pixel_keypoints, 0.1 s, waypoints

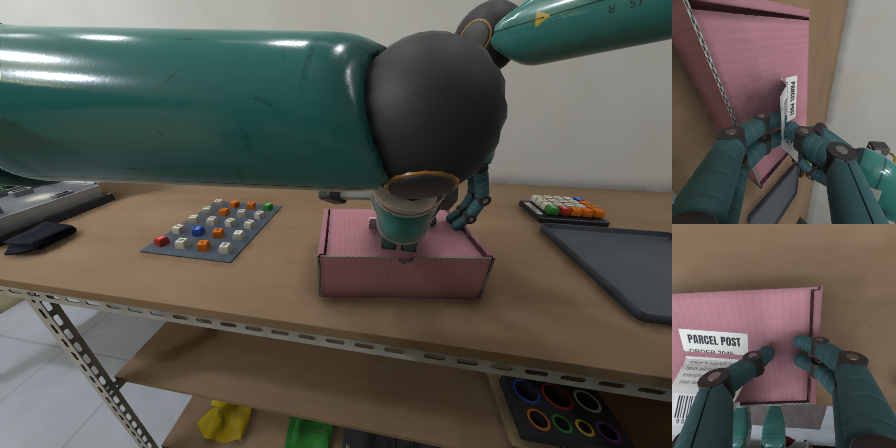R 174 -10 411, 0 86 51, 100 0 -1, 20, tips 0 -19 145, 12 18 147, -12 18 146. L 90 -4 350, 21 20 96, 15 -97 17, 0, tips 0 8 145, 12 -5 146, -12 -3 145. Base. Head 0 28. Camera 275, 0 -88 -47

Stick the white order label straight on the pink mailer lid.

R623385510591496509619496508t500499501i500500500m500502500 L570435516564473511563498507t500486493i500513494m500508495 B501500500 E503499
